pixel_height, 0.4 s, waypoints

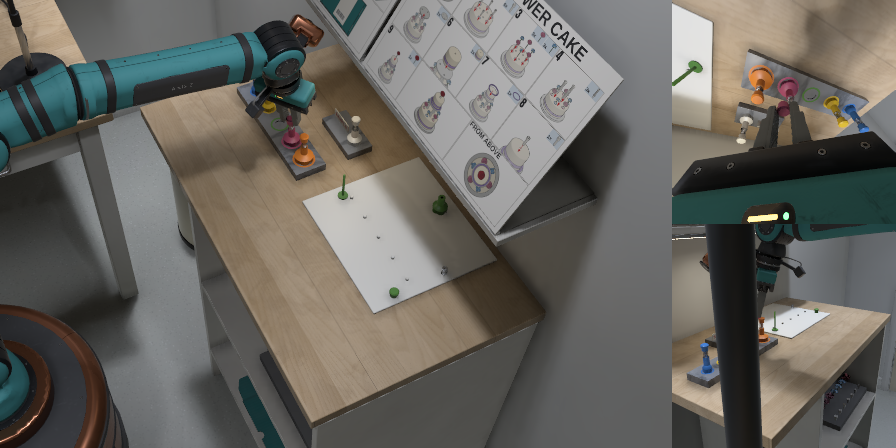R -36 1295 1265, 10 97 22, -91 0 42, 17. Camera 1415, 3 79 61, 100 -4 0

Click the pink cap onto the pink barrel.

R291109111501509500483
